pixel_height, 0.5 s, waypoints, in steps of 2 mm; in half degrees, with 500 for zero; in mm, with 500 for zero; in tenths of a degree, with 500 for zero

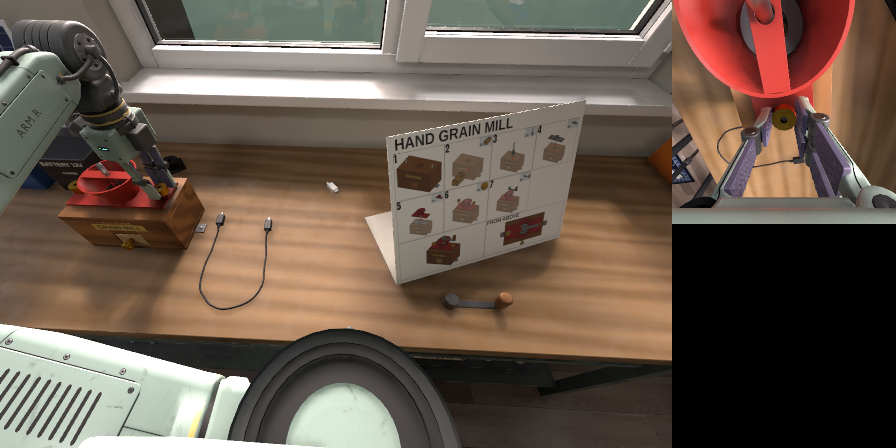R -364 395 406, -1 100 0, 18 0 98, 25. Base. Camera 1341, 0 79 61, 100 0 0

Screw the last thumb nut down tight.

R157184473499560499493 B500500500
